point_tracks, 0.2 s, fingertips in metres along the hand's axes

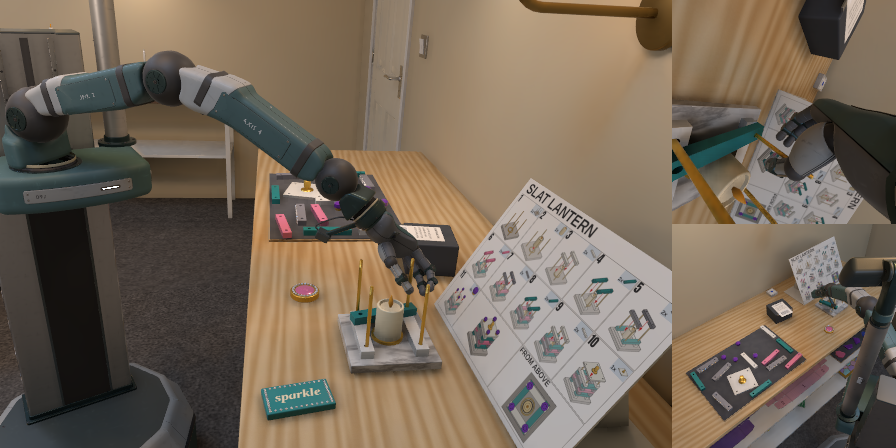R 142 111 927, 33 82 -46, 72 10 69, 31, tips 15 24 124, 21 69 125, 4 69 125. Base. Camera 545, 5 -92 -39
0: (389.6, 229.5, 0.982)
1: (406.6, 285.8, 0.910)
2: (424.2, 286.2, 0.945)
3 thumb: (0.015, 0.024, 0.124)
4 index: (0.021, 0.069, 0.125)
5 middle: (0.004, 0.069, 0.125)
base: (0.000, 0.000, 0.000)

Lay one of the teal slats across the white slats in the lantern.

0: (388.4, 241.7, 0.992)
1: (405.2, 298.5, 0.920)
2: (422.5, 298.3, 0.954)
